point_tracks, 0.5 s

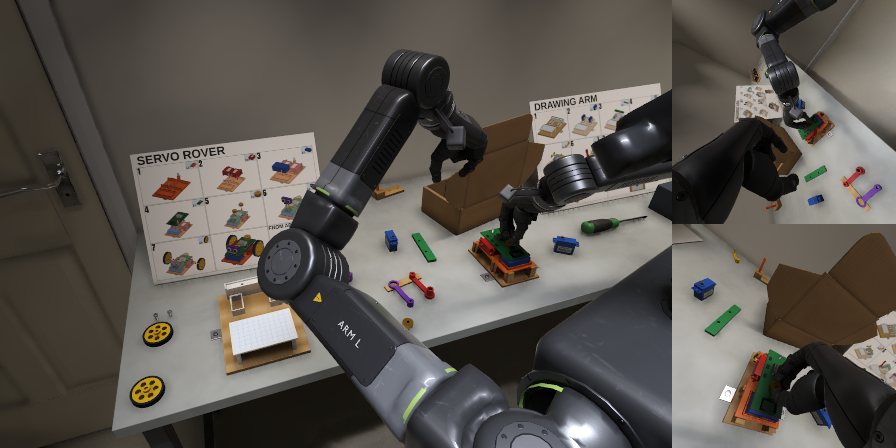R 389 27 941, 5 82 56, -15 -55 82, 8, tips 16 35 125, 24 58 126, 7 57 125, -10 40 66, -21 39 59. L 203 -89 750, -5 62 79, -95 21 -22, 22, tips 15 -21 124, 16 -72 125, 6 -44 74, -10 -40 66, -22 -39 59. Base. Camera 667, -4 -82 -57
0: (521.8, 187.9, 0.873)
1: (514.1, 238.7, 0.930)
2: (508.1, 231.6, 0.952)
3: (0.016, 0.035, 0.125)
4: (0.024, 0.058, 0.126)
5: (0.007, 0.057, 0.125)
6: (-0.010, 0.040, 0.066)
7: (-0.021, 0.039, 0.059)
10: (470.5, 117.1, 0.655)
11: (439.4, 174.5, 0.745)
12: (460.6, 170.2, 0.754)
13: (0.015, -0.021, 0.124)
14: (0.016, -0.072, 0.125)
15: (0.006, -0.044, 0.074)
16: (-0.010, -0.040, 0.066)
17: (-0.022, -0.039, 0.059)
base: (0.000, 0.000, 0.000)

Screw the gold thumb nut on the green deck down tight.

0: (522.5, 188.1, 0.873)
1: (517.8, 236.6, 0.936)
2: (504.9, 233.5, 0.947)
3: (0.015, 0.036, 0.124)
10: (469.4, 117.5, 0.656)
11: (438.4, 174.9, 0.746)
12: (459.8, 170.6, 0.755)
14: (0.015, -0.071, 0.125)
17: (-0.021, -0.039, 0.059)
